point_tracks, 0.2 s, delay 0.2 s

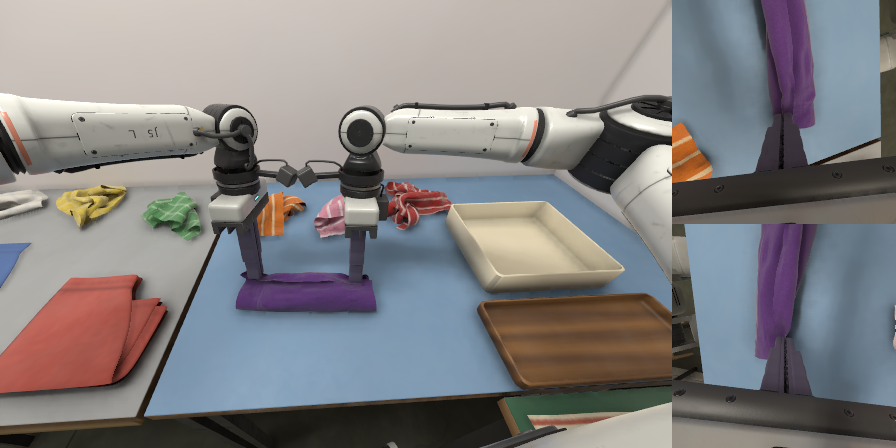R 37 95 464, -1 88 47, 3 -47 88, 2. L -157 90 471, -1 88 47, -4 47 -88, 3. Base. Head -15 42. Camera 427, 0 -74 -67
0: (357.6, 216.6, 0.408)
1: (354.7, 276.6, 0.455)
2: (354.3, 269.1, 0.474)
10: (244.1, 213.6, 0.414)
11: (252.3, 273.0, 0.461)
12: (256.1, 265.6, 0.481)
base: (0.000, 0.000, 0.000)
head: (-0.263, 0.732)

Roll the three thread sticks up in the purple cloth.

0: (357.4, 215.9, 0.411)
1: (354.6, 275.8, 0.457)
2: (354.2, 267.9, 0.478)
10: (245.0, 213.0, 0.417)
11: (253.0, 272.3, 0.464)
12: (257.0, 264.6, 0.485)
head: (-0.264, 0.732)
